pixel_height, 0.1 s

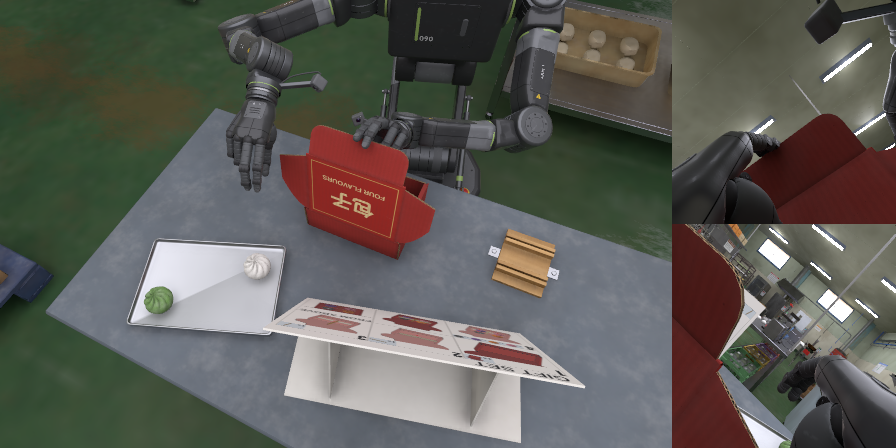R -178 659 508, -13 84 -53, -12 -55 -83, 62, tips 15 8 124, 24 86 126, 6 85 125, -10 40 66, -21 39 59. L 16 631 510, -44 2 -90, 0 100 2, 96, tips 15 10 124, 24 -114 121, 6 -108 125, -10 -40 66, -22 -39 59. Base. Camera 857, -4 85 52, 100 5 0

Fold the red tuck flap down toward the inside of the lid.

R258177197500500500500t500500500i500500500m500501500r500500500l500500500 L364169191508500495495t500500500i499524507m500507501r500500500l500500500 B500500500
